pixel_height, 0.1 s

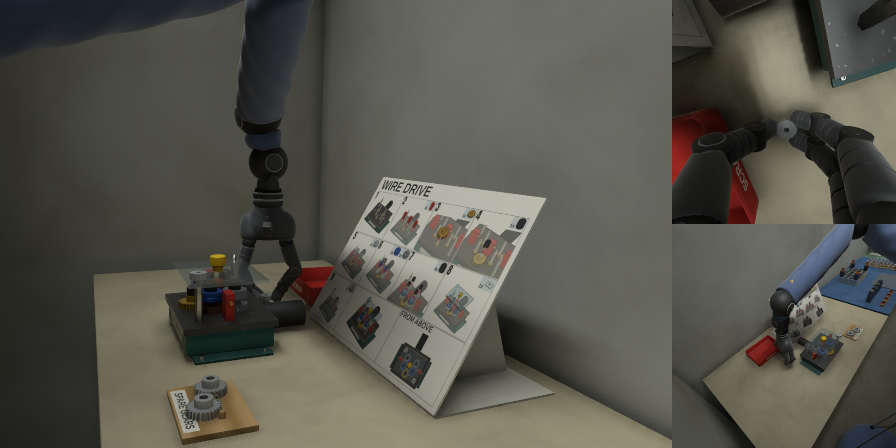R -131 300 1098, 0 100 0, -100 0 -4, 14, tips 0 -19 176, 15 18 177, -15 18 177. Camera 323, 0 14 99, 100 -3 0

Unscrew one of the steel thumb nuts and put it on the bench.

R266293021500500501486t500510496i500492497m500493498
